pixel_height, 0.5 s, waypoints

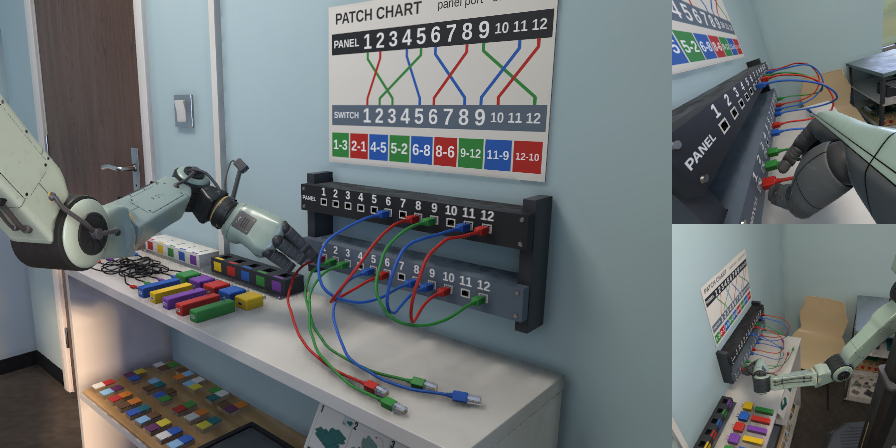R -54 284 1075, 69 62 38, 48 0 -88, 9, tips 20 36 149, 21 75 150, 8 53 89, -13 49 79. Base. Camera 411, 0 20 98, 100 0 0

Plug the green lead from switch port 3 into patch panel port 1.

R294251148474480505501t500499500i500500500m500500501r500500500
